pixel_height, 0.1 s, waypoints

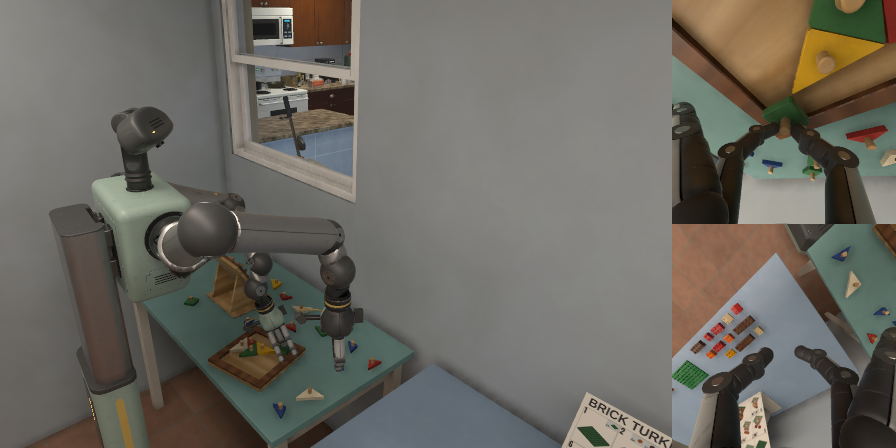R 9 747 908, 0 100 -1, -11 1 99, 24, tips 0 -21 145, 23 103 129, 0 20 147, -23 103 129. L -168 1034 1340, 35 94 4, -27 6 96, 11, tips 0 16 145, 23 -98 134, 0 -12 147, -23 -94 136. Base. Camera 1091, 0 41 91, 100 -1 0

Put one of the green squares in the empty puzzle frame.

R337358344499499500501t500500500i500499500m500500500r500499500 L283342053500500500489t500498499i500499500m500504499r500499499 B500500500
